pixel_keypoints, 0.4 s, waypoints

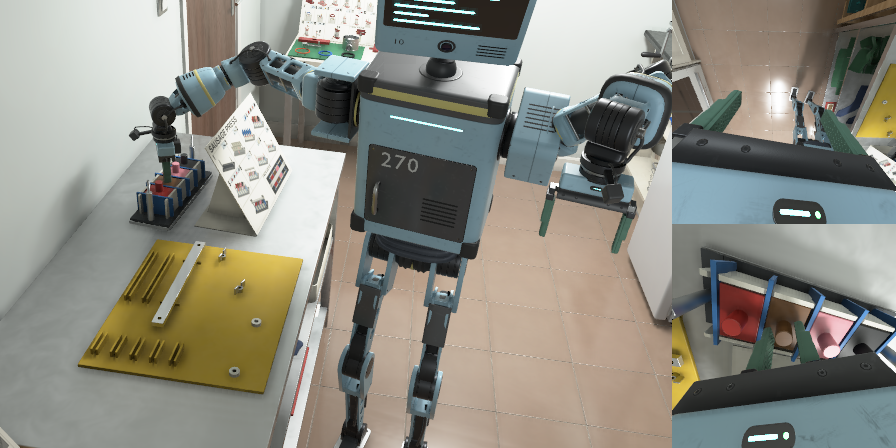R -508 -146 2080, -7 84 54, -30 -53 79, 30. L 417 21 1185, -7 84 54, -94 -23 24, 110. Base. Camera 1130, 7 -84 -54

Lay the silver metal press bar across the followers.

R328357486332418486330406487 L760425500 B500500500
